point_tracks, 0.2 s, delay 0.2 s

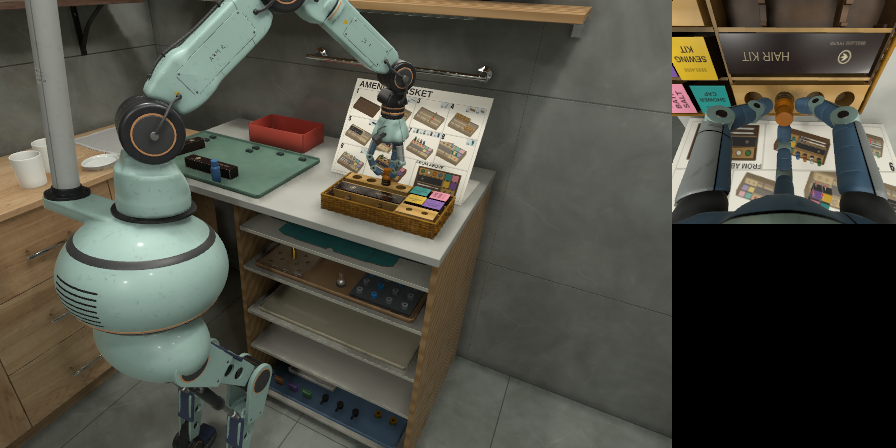R 139 -146 1214, -3 86 51, -52 -45 72, 30, tips 0 -23 147, 20 12 147, -20 12 147. Base. Camera 1390, 2 -87 -50
0: (390.3, 126.2, 1.152)
1: (392.1, 172.6, 1.196)
2: (380.8, 165.9, 1.232)
3: (0.000, -0.023, 0.147)
4: (0.020, 0.012, 0.147)
5: (-0.020, 0.012, 0.147)
base: (0.000, 0.000, 0.000)

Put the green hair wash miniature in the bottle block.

0: (381.4, 115.8, 1.150)
1: (384.9, 163.2, 1.190)
2: (371.0, 155.7, 1.232)
3: (0.000, -0.028, 0.147)
4: (0.024, 0.014, 0.147)
5: (-0.024, 0.014, 0.147)
